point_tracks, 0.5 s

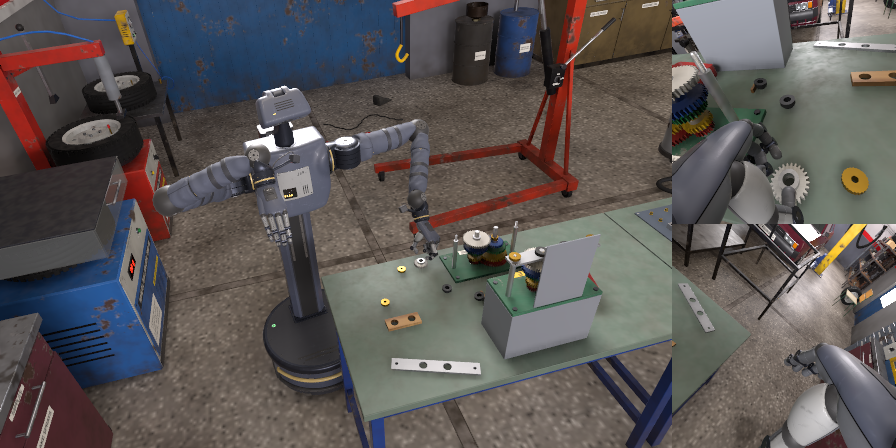R -155 15 1374, 9 79 60, 33 54 -77, 96, tips 15 -12 123, 21 106 124, 4 106 125, -13 107 122, -28 104 102. L 323 126 1782, -24 92 33, -68 -39 62, 22, tips 17 -21 107, 17 -72 108, 6 -43 74, -10 -40 66, -21 -39 60. Base. Camera 1230, -9 -80 -60
0: (274.8, 194.1, 1.302)
1: (277.0, 217.7, 1.418)
2: (286.7, 239.6, 1.329)
3: (0.015, -0.012, 0.123)
4: (0.021, 0.106, 0.124)
5: (0.004, 0.106, 0.125)
6: (-0.013, 0.107, 0.122)
7: (-0.028, 0.104, 0.102)
10: (429.8, 227.4, 1.743)
11: (416.0, 254.0, 1.795)
12: (424.6, 258.8, 1.769)
13: (0.017, -0.021, 0.107)
14: (0.017, -0.072, 0.108)
15: (0.006, -0.043, 0.074)
16: (-0.010, -0.040, 0.066)
17: (-0.021, -0.039, 0.060)
base: (0.000, 0.000, 0.000)

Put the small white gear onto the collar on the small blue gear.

0: (274.7, 193.9, 1.302)
1: (276.9, 217.5, 1.419)
2: (286.7, 239.5, 1.329)
10: (429.2, 229.2, 1.747)
11: (415.4, 255.7, 1.799)
12: (424.1, 260.5, 1.773)
14: (0.016, -0.072, 0.108)
